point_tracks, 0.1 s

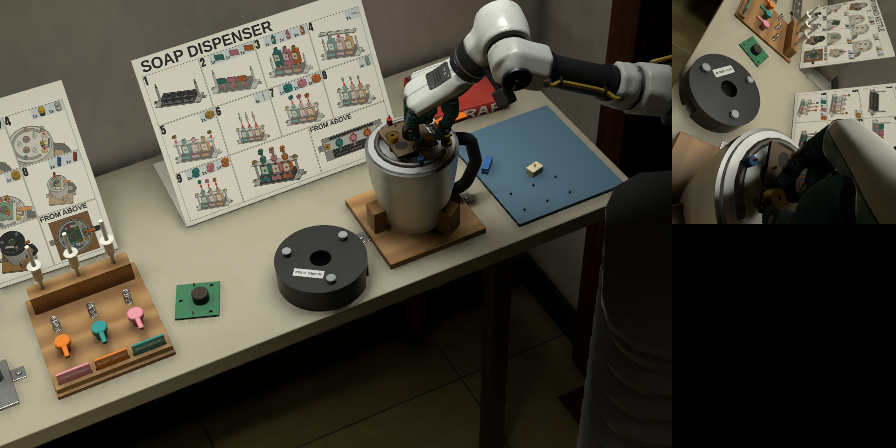R 148 -142 1769, 4 56 83, -99 15 -6, 6, tips 15 32 125, 16 65 125, 6 43 73, -10 40 65, -21 39 59. Base. Camera 2150, -7 -71 -70
0: (430.8, 82.9, 1.670)
1: (436.8, 132.0, 1.770)
2: (420.3, 134.5, 1.768)
3: (0.015, 0.032, 0.125)
4: (0.016, 0.065, 0.125)
5: (0.006, 0.043, 0.073)
6: (-0.010, 0.040, 0.065)
7: (-0.021, 0.039, 0.059)
base: (0.000, 0.000, 0.000)

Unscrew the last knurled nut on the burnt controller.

0: (426.7, 85.3, 1.669)
1: (434.6, 134.5, 1.768)
2: (421.9, 134.7, 1.770)
3: (0.016, 0.039, 0.122)
4: (0.016, 0.055, 0.123)
5: (0.006, 0.043, 0.072)
6: (-0.010, 0.040, 0.064)
7: (-0.021, 0.039, 0.058)
